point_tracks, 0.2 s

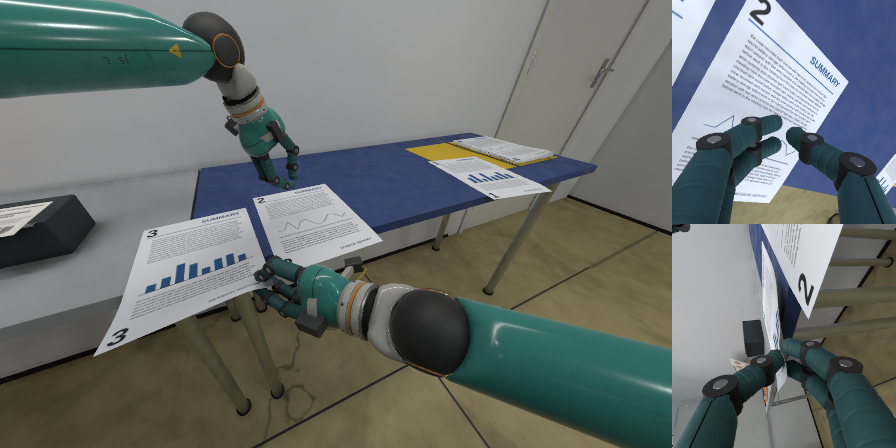R -107 86 340, -83 -6 55, 23 86 45, 0, tips 0 -7 147, 12 6 148, -12 6 148. L -101 -99 479, 24 54 81, 48 -79 38, 3, tips 0 11 145, 12 -10 147, -12 -10 147. Base. Head 0 35. Camera 1038, 0 -82 -57
0: (329.8, 298.8, 0.274)
1: (262.2, 274.5, 0.335)
2: (267.2, 284.4, 0.344)
3: (0.000, -0.007, 0.147)
4: (0.012, 0.006, 0.148)
5: (-0.012, 0.006, 0.148)
10: (258.9, 127.0, 0.382)
11: (290.7, 172.8, 0.483)
12: (284.7, 180.4, 0.474)
13: (0.000, 0.011, 0.145)
14: (0.012, -0.010, 0.147)
15: (-0.012, -0.010, 0.147)
base: (0.000, 0.000, 0.000)
head: (0.000, 0.611)

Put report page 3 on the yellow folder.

0: (349.8, 328.4, 0.227)
1: (266.5, 292.4, 0.287)
2: (272.0, 303.2, 0.296)
3: (0.000, 0.000, 0.145)
4: (0.012, 0.000, 0.146)
5: (-0.012, 0.000, 0.145)
10: (258.9, 127.0, 0.382)
11: (290.7, 172.7, 0.483)
12: (284.6, 180.5, 0.474)
15: (-0.012, -0.009, 0.146)
